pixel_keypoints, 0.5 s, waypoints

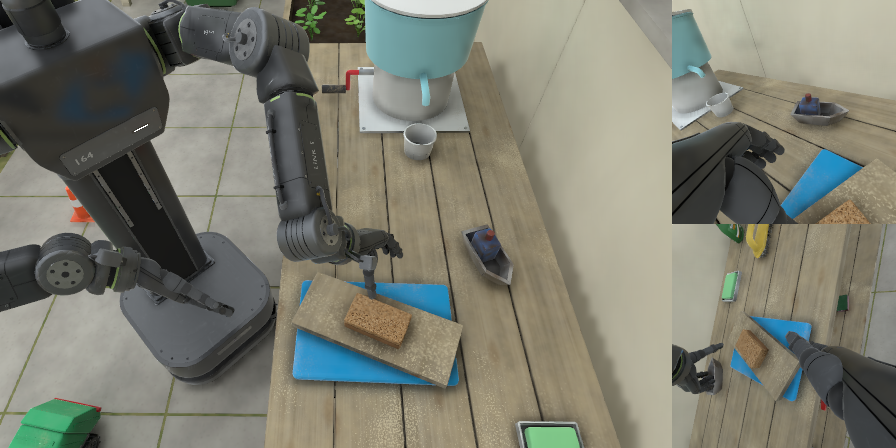R -191 62 684, 76 -45 47, 35 89 28, 24, tips 47 87 63, 22 121 81, 4 126 90, -15 122 82, -34 105 70. L 84 83 740, 35 74 57, -51 66 -55, 81, tips 13 8 104, 18 -87 105, 3 -87 105, -11 -88 102, -23 -84 88. Camera 805, -2 -59 -80

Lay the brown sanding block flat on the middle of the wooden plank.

R307616500374536499386576501t501500500i500500501m500503496r500499501l499500500 L530451514537562514563502513t500500500i500499500m500500500r500501500l500498499
